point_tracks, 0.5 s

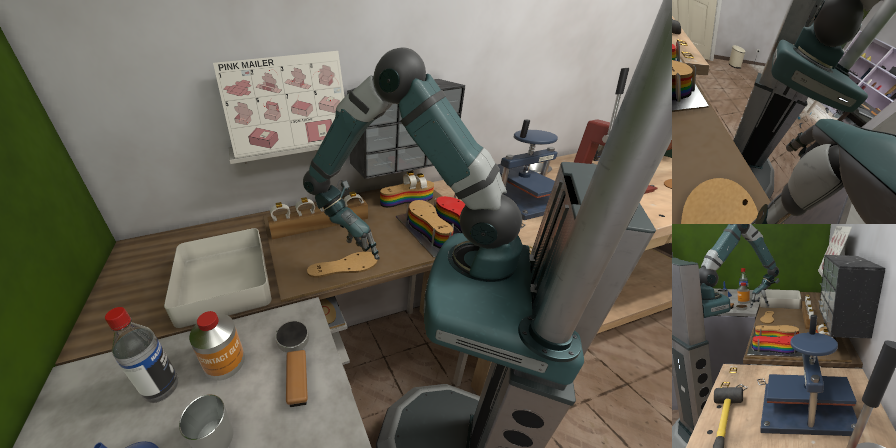R 78 70 939, 22 74 64, 65 37 -66, 69, tips 15 -11 123, 15 104 124, 6 43 74. Base. Camera 1581, -6 -84 -54
0: (353.9, 216.0, 0.863)
1: (351.2, 240.4, 0.969)
2: (372.6, 253.2, 0.910)
3: (0.015, -0.011, 0.123)
4: (0.015, 0.104, 0.124)
5: (0.006, 0.043, 0.074)
base: (0.000, 0.000, 0.000)

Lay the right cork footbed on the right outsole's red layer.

0: (353.9, 216.3, 0.861)
1: (351.1, 240.6, 0.967)
2: (372.6, 253.4, 0.909)
3: (0.015, -0.011, 0.124)
5: (0.007, 0.043, 0.074)
base: (0.039, -0.001, -0.071)
